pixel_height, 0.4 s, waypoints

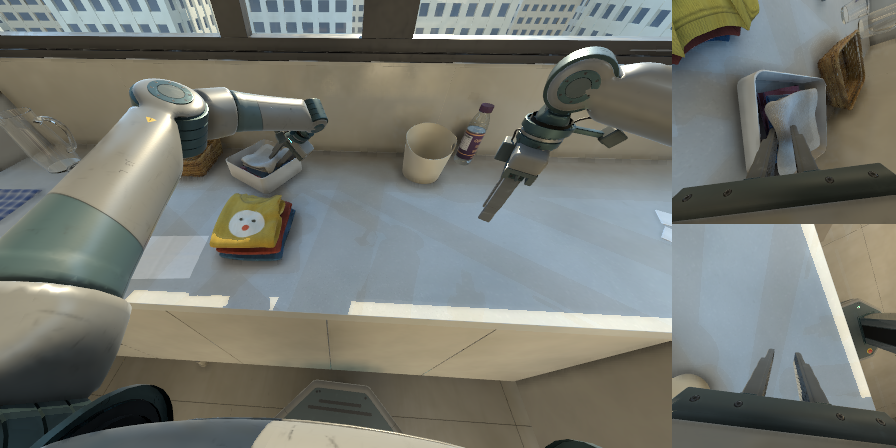R 350 359 370, 0 100 0, -58 0 -82, 36. L -218 445 721, -60 73 34, -63 -68 36, 25. Base. Head 6 48. Camera 522, 0 74 67, 100 0 0

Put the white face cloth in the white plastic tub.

R488209163500499500500 L273157083500500500518 B500500500
